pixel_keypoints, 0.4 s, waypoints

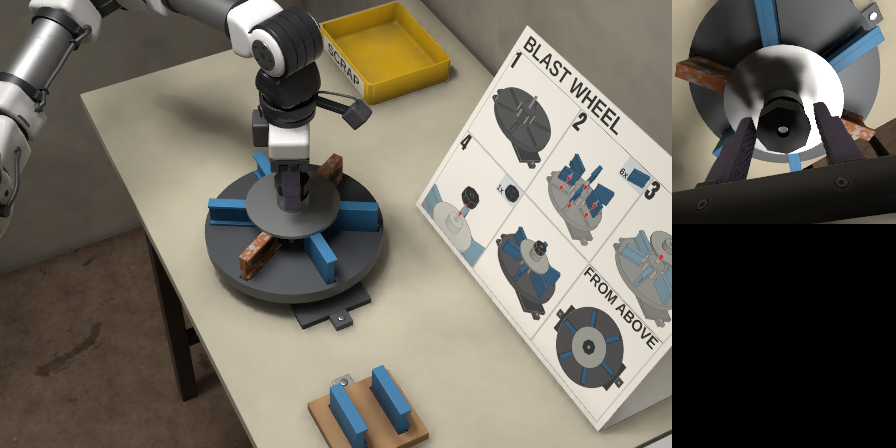R -56 -53 1285, 0 68 74, 2 74 -68, 55. Base. Camera 1036, 0 -68 -73

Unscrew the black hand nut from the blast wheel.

R453332500479419493431456509 B500500500
